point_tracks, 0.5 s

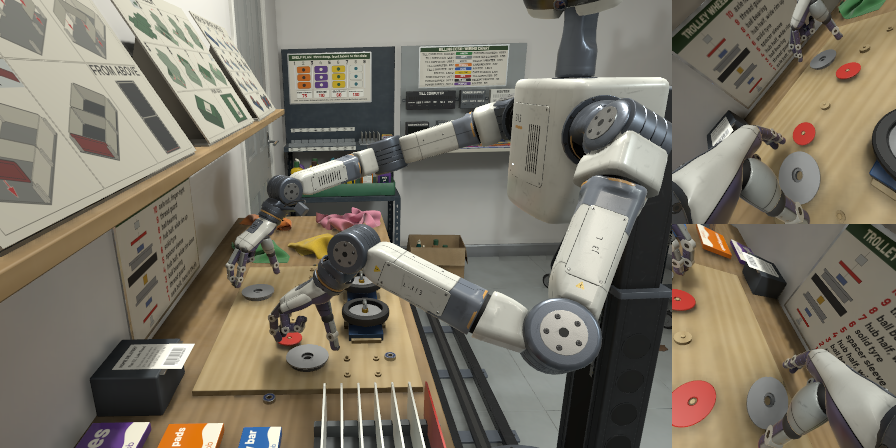R -194 126 1161, 3 95 30, -79 21 -57, 96, tips 15 -9 124, 23 103 125, 6 102 125, -10 40 66, -21 39 59. L -54 213 881, 3 96 29, 92 9 -38, 96, tips 15 9 124, 24 -102 125, 6 -103 125, -10 -40 66, -21 -40 59. Base. Camera 522, -2 -96 -29
0: (251.5, 227.8, 1.125)
1: (276.1, 268.3, 1.194)
2: (234.0, 281.0, 1.128)
3: (0.015, -0.009, 0.124)
4: (0.023, 0.103, 0.125)
5: (0.006, 0.102, 0.125)
6: (-0.010, 0.040, 0.066)
7: (-0.021, 0.039, 0.059)
10: (302.7, 277.8, 0.847)
11: (334.5, 343.2, 0.859)
12: (278.5, 331.9, 0.904)
13: (0.015, 0.009, 0.124)
14: (0.024, -0.102, 0.125)
15: (0.006, -0.103, 0.125)
16: (-0.010, -0.040, 0.066)
17: (-0.021, -0.040, 0.059)
base: (0.000, 0.000, 0.000)

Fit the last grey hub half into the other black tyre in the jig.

0: (252.0, 229.5, 1.127)
1: (276.4, 269.9, 1.196)
2: (234.3, 282.6, 1.129)
10: (302.8, 277.8, 0.846)
11: (334.6, 343.2, 0.859)
12: (278.6, 331.9, 0.903)
15: (0.006, -0.102, 0.125)
17: (-0.022, -0.040, 0.059)
